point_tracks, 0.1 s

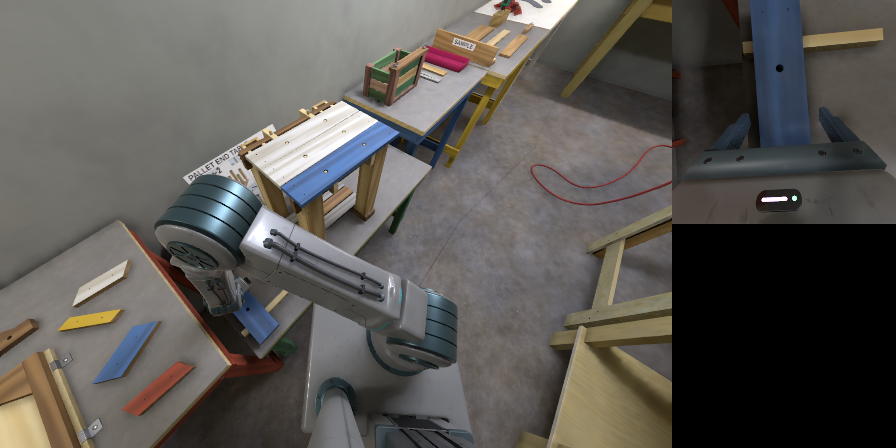R -347 236 757, -33 23 91, 65 -64 40, 99. Base. Camera 818, 0 -53 -85
0: (228.9, 295.0, 0.648)
1: (217.2, 306.8, 0.734)
2: (246.7, 279.6, 0.781)
base: (0.000, 0.000, 0.000)

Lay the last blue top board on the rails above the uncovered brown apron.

0: (229.6, 295.4, 0.656)
1: (217.8, 307.0, 0.742)
2: (247.1, 280.2, 0.790)
